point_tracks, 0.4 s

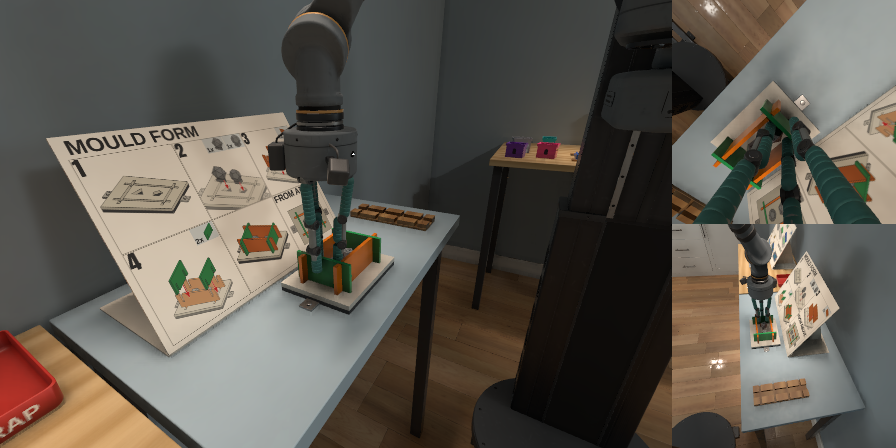R -18 54 511, 1 92 38, -53 33 -78, 26. Camera 307, -3 -92 -39
0: (321.1, 183.8, 0.465)
1: (331.3, 251.3, 0.529)
2: (315.1, 263.3, 0.493)

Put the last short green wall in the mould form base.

0: (318.9, 147.3, 0.445)
1: (329.9, 222.0, 0.509)
2: (312.8, 232.4, 0.473)
